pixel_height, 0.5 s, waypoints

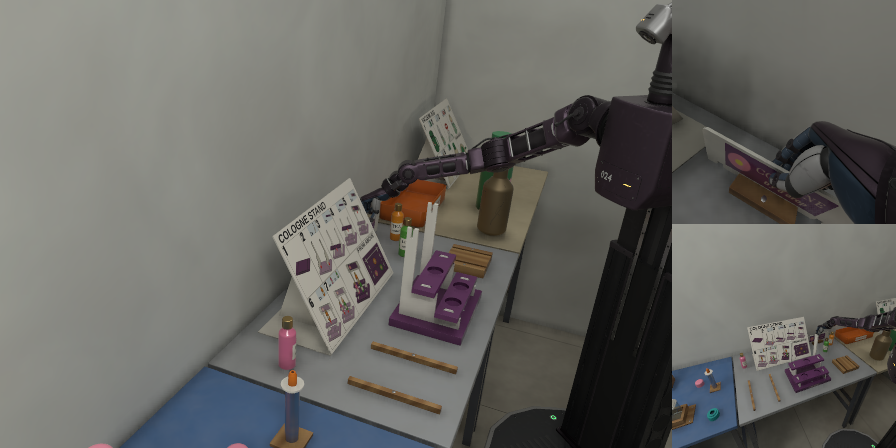R 124 739 1622, -15 94 -32, -91 0 41, 2, tips 13 29 105, 20 44 105, 5 44 105, -9 34 55, -18 33 50. Base. Camera 816, 2 42 91, 100 -4 0

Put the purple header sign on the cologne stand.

R365215098500500499498t501512497i499497498m499495498r500500496l502500496 B500500500
